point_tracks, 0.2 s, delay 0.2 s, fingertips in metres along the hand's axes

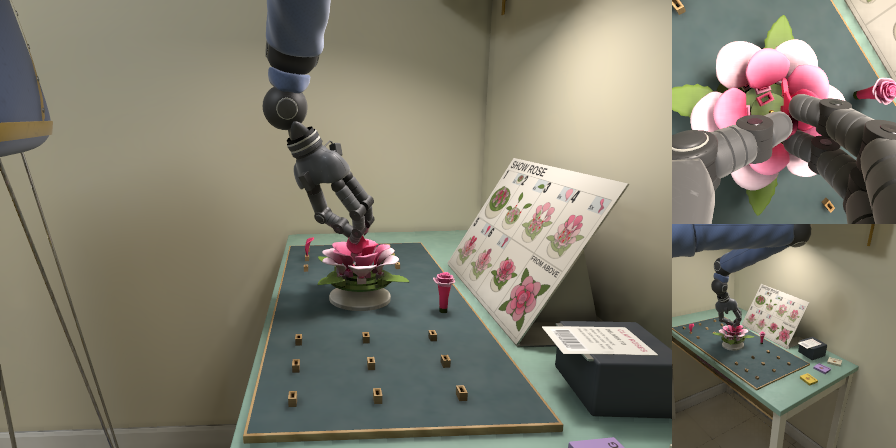R 31 13 887, 45 81 37, 75 -12 -65, 0, tips 0 -5 174, 15 13 178, -15 10 178. Base. Camera 1174, -2 -97 -23
0: (322.4, 176.8, 0.842)
1: (347.1, 230.1, 0.893)
2: (355.1, 228.9, 0.880)
3 thumb: (0.000, -0.005, 0.174)
4 index: (0.015, 0.013, 0.178)
5 middle: (-0.015, 0.010, 0.178)
base: (0.000, 0.000, 0.000)

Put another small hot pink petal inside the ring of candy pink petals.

0: (319.6, 160.7, 0.830)
1: (345.7, 215.6, 0.879)
2: (353.6, 214.2, 0.865)
3 thumb: (0.000, -0.001, 0.172)
4 index: (0.015, 0.014, 0.178)
5 middle: (-0.015, 0.006, 0.176)
base: (0.000, 0.000, 0.001)
